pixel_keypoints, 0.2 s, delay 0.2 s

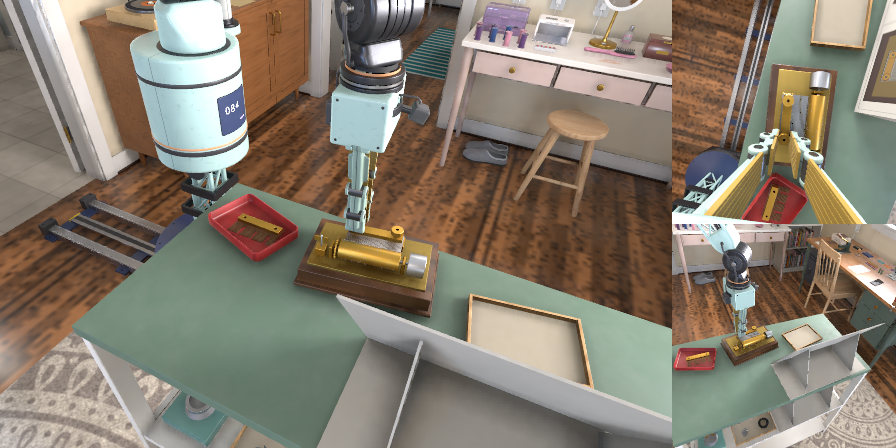R 39 -17 755, -4 76 65, -30 61 -74, 21. Base. Camera 576, 4 -76 -65

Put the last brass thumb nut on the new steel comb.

R527397502530474504511496500 B500500500
